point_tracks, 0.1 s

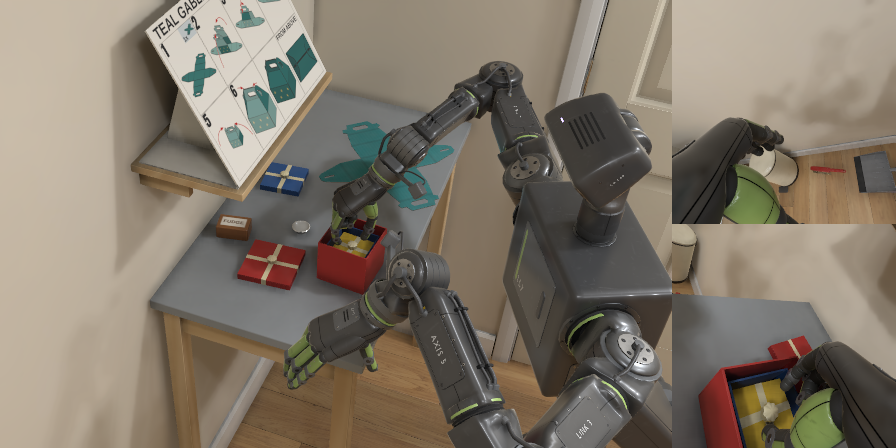R 31 27 1733, -7 76 64, -94 16 -30, 25, tips 15 19 124, 15 74 125, 7 43 74, -10 40 66, -21 40 59. L -5 209 1253, -4 76 65, 99 -3 10, 96, tips 15 12 123, 21 -106 124, 4 -106 125, -13 -107 122, -28 -104 102. Base. Camera 2086, 5 -76 -65
0: (355.6, 189.4, 1.655)
1: (360.6, 234.4, 1.739)
2: (340.0, 238.0, 1.726)
3: (0.015, 0.019, 0.124)
4: (0.015, 0.074, 0.125)
5: (0.007, 0.043, 0.074)
6: (-0.010, 0.040, 0.066)
7: (-0.021, 0.040, 0.059)
10: (335.0, 308.9, 1.176)
11: (370.6, 364.0, 1.259)
12: (291.7, 367.8, 1.247)
13: (0.015, 0.012, 0.123)
14: (0.021, -0.106, 0.124)
15: (0.004, -0.106, 0.125)
16: (-0.013, -0.107, 0.122)
17: (-0.028, -0.104, 0.102)
base: (0.000, 0.000, 0.000)

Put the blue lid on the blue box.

0: (352.5, 171.7, 1.644)
1: (357.8, 217.9, 1.727)
2: (336.7, 221.1, 1.715)
6: (-0.010, 0.040, 0.065)
10: (335.2, 308.9, 1.175)
11: (370.8, 364.0, 1.259)
12: (291.9, 367.7, 1.247)
